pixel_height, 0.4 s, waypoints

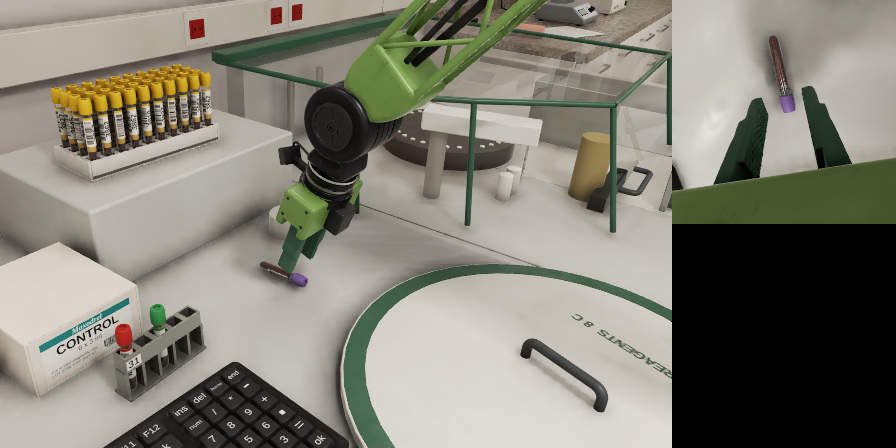R -37 441 708, -28 94 20, 57 0 82, 36. Camera 479, 2 47 88, 100 -4 0

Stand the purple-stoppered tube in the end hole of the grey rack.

R295280004500500500491
